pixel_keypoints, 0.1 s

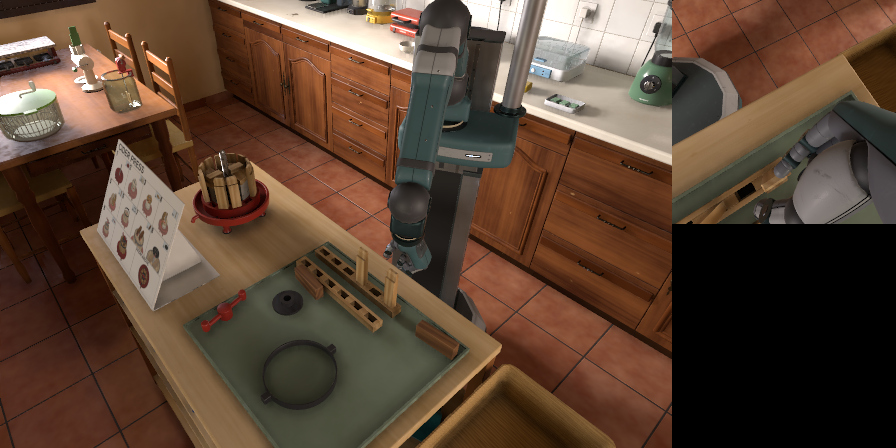R 133 80 1037, -44 27 85, 74 64 18, 13, tips 15 27 124, 15 67 126, 6 44 75. Base. Camera 1715, -2 -78 -63

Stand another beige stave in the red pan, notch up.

R590534504549551498564558507t500500500i500500499m500500500 B500500500
